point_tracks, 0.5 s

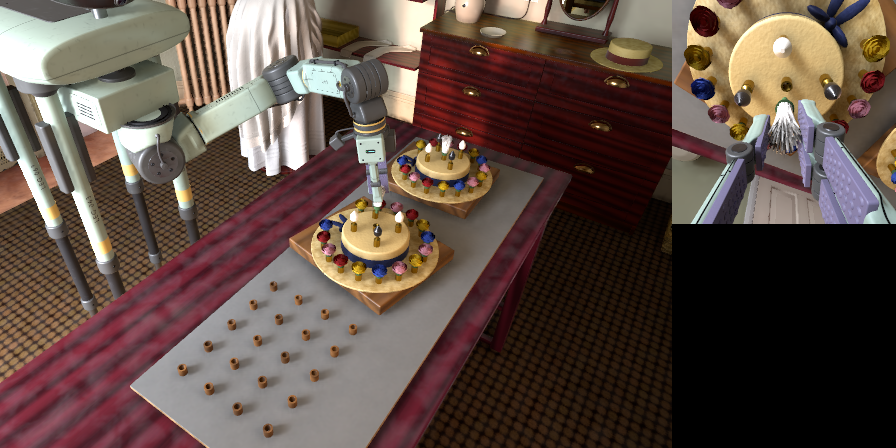R 90 -73 1082, 15 78 60, 12 -62 77, 23. Base. Camera 1639, 1 -78 -63
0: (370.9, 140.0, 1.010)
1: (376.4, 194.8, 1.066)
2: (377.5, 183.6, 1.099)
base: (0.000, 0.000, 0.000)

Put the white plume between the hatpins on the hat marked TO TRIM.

0: (371.1, 143.2, 1.017)
1: (376.8, 196.8, 1.075)
2: (377.7, 186.8, 1.104)
